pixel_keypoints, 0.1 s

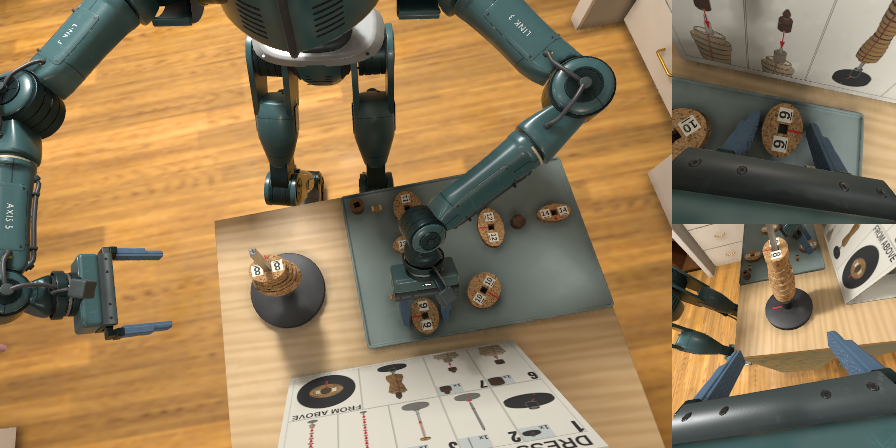R -292 108 750, 74 4 67, 25 91 -34, 110. L 167 171 857, 14 78 60, -99 15 4, 63. Base. Camera 900, -9 -33 -94

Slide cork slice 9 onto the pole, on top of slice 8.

L586565500570637500604630501 B500500500
